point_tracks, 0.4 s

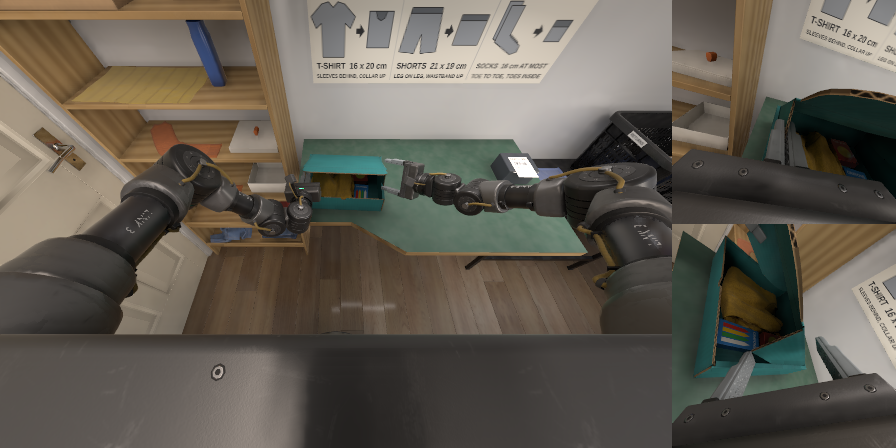R 179 -172 786, -68 -34 65, 3 -90 -45, 85. L -104 -174 794, 2 -75 66, 100 -2 -6, 2. Base. Head 0 57. Camera 711, 0 -54 -84
0: (417.3, 181.6, 0.708)
1: (384.1, 188.4, 0.810)
2: (387.9, 158.6, 0.763)
10: (301.4, 196.5, 0.714)
11: (308.7, 173.8, 0.793)
12: (302.5, 174.0, 0.794)
base: (0.000, 0.000, 0.000)
head: (0.000, 1.002)

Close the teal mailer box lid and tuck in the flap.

0: (411.3, 180.2, 0.720)
1: (379.4, 186.6, 0.821)
2: (382.7, 158.3, 0.776)
10: (301.5, 196.5, 0.714)
11: (308.4, 173.8, 0.793)
12: (302.7, 174.0, 0.795)
